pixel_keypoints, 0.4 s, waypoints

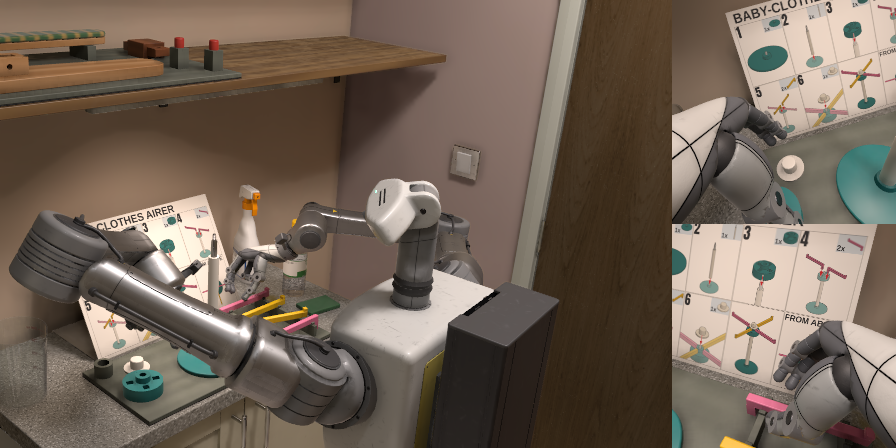R -237 162 1852, -43 90 -3, -75 -34 57, 33, tips 15 26 134, 26 75 135, 6 76 136, -11 43 72. L -364 216 1552, 15 77 62, 80 27 -53, 99, tips 9 7 134, 26 -108 135, 7 -109 135, -11 -43 71. Base. Camera 922, 8 -93 -36

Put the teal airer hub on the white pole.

R422532502410605502393591504t500500500i500500500m500500500r500500500 L281658476330718493279691483t500499500i500499500m500499500r500500499 B500500500
